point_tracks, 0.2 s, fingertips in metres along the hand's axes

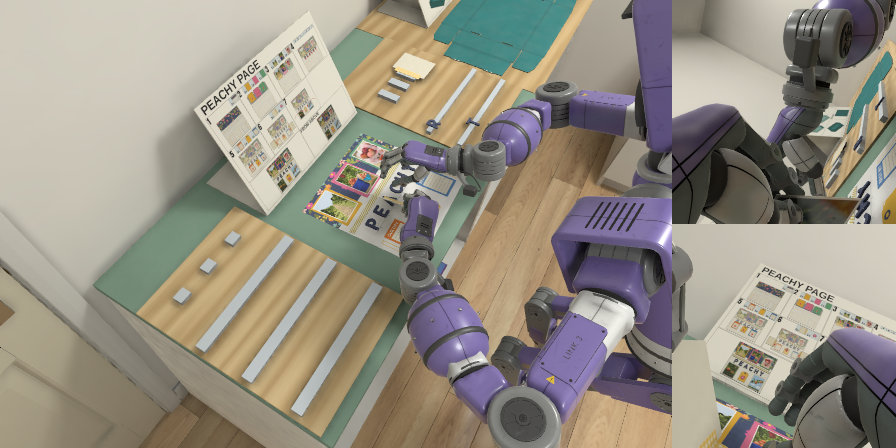R 129 -109 1135, -60 42 68, -73 -63 -27, 20, tips 15 29 124, 24 64 125, 6 65 125, -10 40 66. L 159 -35 1045, -22 -26 94, -39 91 15, 0, tips 16 -41 124, 24 -53 125, 6 -53 125, -10 -41 61. Base. Camera 947, 0 -57 -82
0: (427.9, 149.4, 1.053)
1: (396.2, 181.8, 1.140)
2: (384.1, 170.6, 1.129)
3 thumb: (0.015, 0.029, 0.124)
4 index: (0.024, 0.064, 0.125)
5 middle: (0.006, 0.065, 0.125)
6 ring: (-0.010, 0.040, 0.066)
10: (431.9, 220.9, 0.932)
11: (407.0, 211.1, 1.047)
12: (410.9, 202.6, 1.044)
13 thumb: (0.016, -0.041, 0.124)
14 index: (0.024, -0.053, 0.125)
15 middle: (0.006, -0.053, 0.125)
16 ring: (-0.010, -0.041, 0.061)
base: (0.000, 0.000, 0.000)

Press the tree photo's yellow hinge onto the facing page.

0: (427.6, 157.5, 1.045)
1: (395.3, 189.6, 1.130)
2: (383.2, 178.4, 1.119)
10: (432.6, 231.0, 0.920)
11: (406.9, 220.2, 1.035)
12: (410.8, 211.5, 1.031)
13 thumb: (0.016, -0.045, 0.123)
14 index: (0.023, -0.051, 0.125)
15 middle: (0.006, -0.050, 0.124)
